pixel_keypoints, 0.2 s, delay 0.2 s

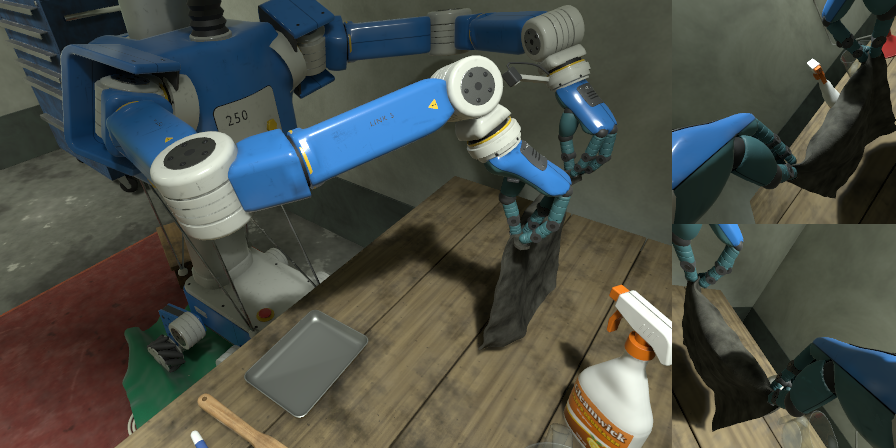R 266 9 624, 6 81 58, 91 18 -36, 0, tips 16 33 124, 21 47 125, 4 45 125. L 405 -95 758, 6 81 58, -55 -46 70, 0, tips 13 -37 125, 21 -51 125, 4 -52 126. Base. Camera 685, -6 -81 -58

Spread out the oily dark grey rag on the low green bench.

R716383478690501481705505481t504541479i496474485m502488492 L763300494737401494749408495t508458477i498526485m501515492 B500500500
